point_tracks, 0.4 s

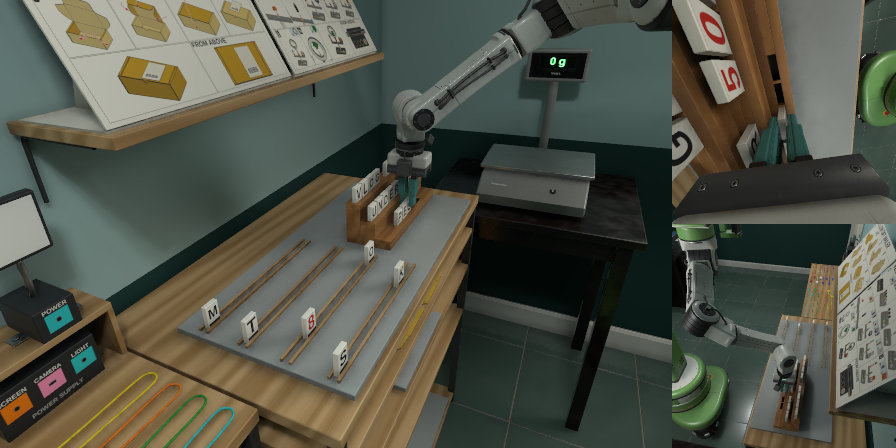R 178 -60 1090, 4 89 46, 89 18 -43, 13. Base. Camera 520, -4 -89 -46
0: (408.7, 152.2, 1.035)
1: (400.5, 197.7, 1.097)
2: (413.2, 199.8, 1.083)
base: (0.000, 0.000, 0.000)

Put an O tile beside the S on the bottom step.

0: (407.2, 137.8, 0.997)
1: (398.8, 185.8, 1.059)
2: (411.9, 187.8, 1.045)
